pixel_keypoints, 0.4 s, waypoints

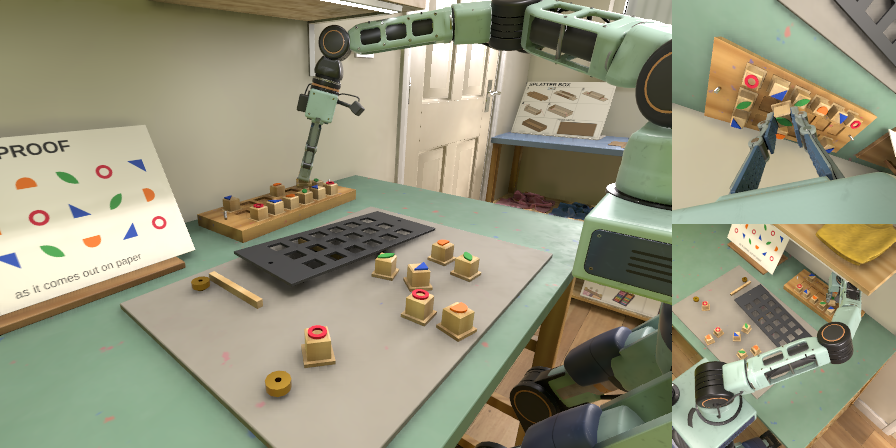R -72 -127 917, -26 91 33, 3 35 -94, 25. Base. Camera 301, 0 -93 -36

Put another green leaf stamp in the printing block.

R473342515465413519460417533 B500500500
